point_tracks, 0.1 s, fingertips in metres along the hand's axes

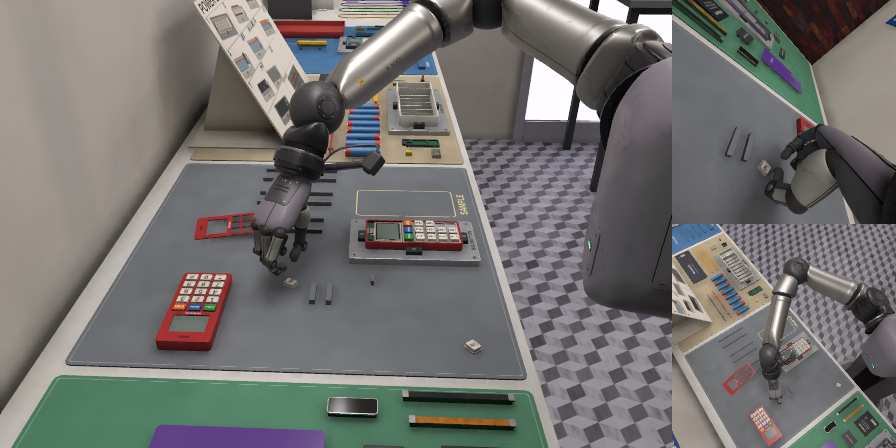R -62 54 796, 0 86 50, -51 43 -74, 6, tips 14 26 90, 15 53 92, 6 36 62, -8 34 55. Base. Camera 473, -1 -87 -50
0: (281.8, 180.6, 0.736)
1: (292.1, 260.8, 0.806)
2: (280.3, 270.8, 0.786)
3 thumb: (0.014, 0.026, 0.090)
4 index: (0.015, 0.053, 0.092)
5 middle: (0.006, 0.036, 0.062)
6 ring: (-0.008, 0.034, 0.055)
base: (0.000, 0.000, 0.000)

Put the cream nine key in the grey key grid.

0: (281.3, 184.8, 0.739)
1: (291.7, 264.3, 0.809)
2: (279.7, 274.4, 0.790)
5 middle: (0.006, 0.036, 0.063)
